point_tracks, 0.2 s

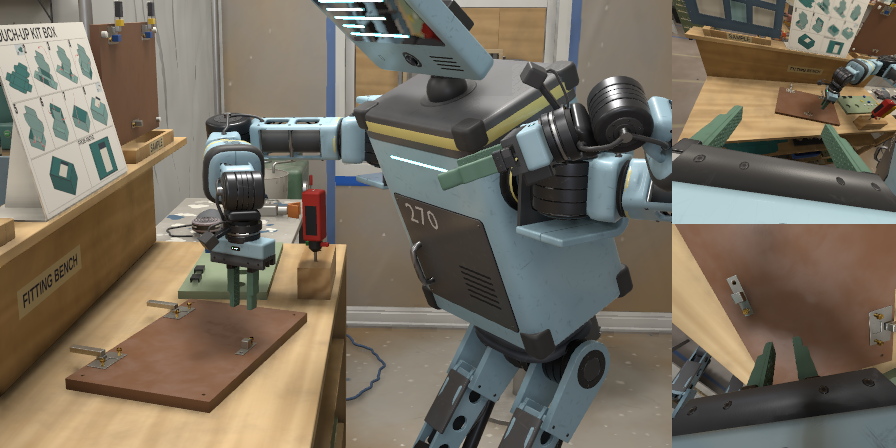R -171 142 1581, -2 97 25, -90 -13 41, 26. L 159 -68 1109, -87 31 39, 33 -22 92, 110. Base. Camera 600, 0 -97 -24
0: (241.8, 237.1, 1.551)
1: (252.9, 301.9, 1.571)
2: (231.7, 297.9, 1.590)
10: (547.7, 138.6, 1.063)
11: (467.4, 162.6, 1.169)
12: (447.5, 179.4, 1.049)
base: (0.000, 0.000, 0.000)

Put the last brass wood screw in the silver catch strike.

0: (236.7, 230.2, 1.600)
1: (246.9, 293.4, 1.619)
2: (227.6, 288.9, 1.641)
10: (547.7, 138.4, 1.063)
11: (467.4, 162.5, 1.169)
12: (447.6, 179.2, 1.049)
